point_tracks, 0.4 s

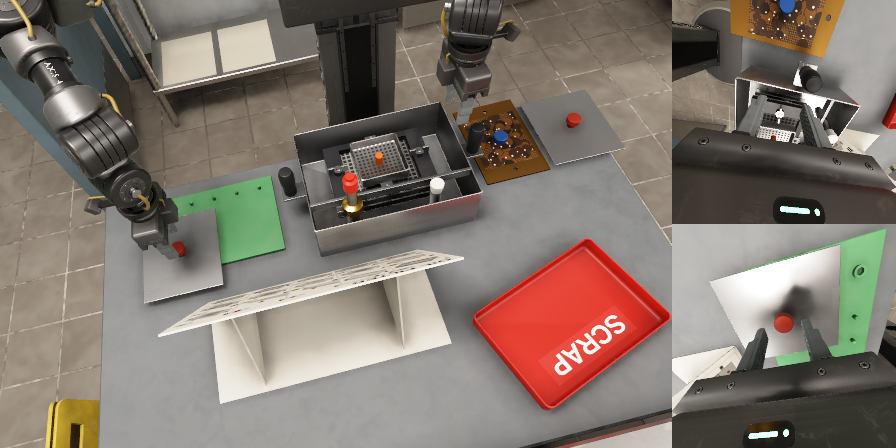R -320 32 935, 9 50 86, -22 -83 51, 48. L 228 -220 909, 8 50 86, 23 83 -51, 48. Base. Camera 865, -9 -50 -86
0: (142.9, 206.9, 0.832)
1: (170.4, 255.0, 0.918)
2: (168.9, 225.1, 0.952)
10: (466.1, 54.6, 0.806)
11: (462.8, 119.0, 0.892)
12: (449.9, 93.4, 0.926)
base: (0.000, 0.000, 0.000)

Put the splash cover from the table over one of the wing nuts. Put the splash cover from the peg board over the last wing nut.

0: (143.3, 206.8, 0.831)
1: (170.7, 254.9, 0.917)
2: (169.2, 225.1, 0.952)
10: (519.3, 45.6, 0.822)
11: (511.1, 109.4, 0.908)
12: (496.8, 84.6, 0.942)
